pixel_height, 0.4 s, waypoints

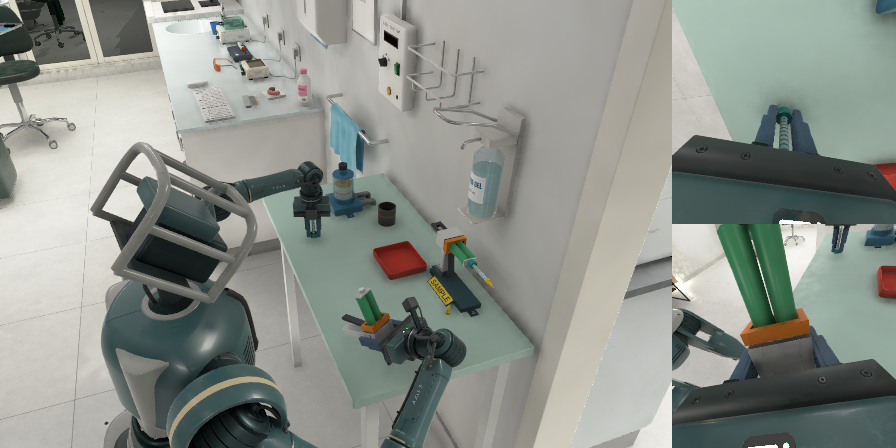R 65 903 887, -64 42 64, 68 -6 73, 58. L -95 974 1392, 0 100 0, 100 0 -2, 20. Base. Camera 1000, -1 56 83, 100 3 0

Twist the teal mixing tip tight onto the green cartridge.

R374331098500500500490 L317233102497501496494 B500500500
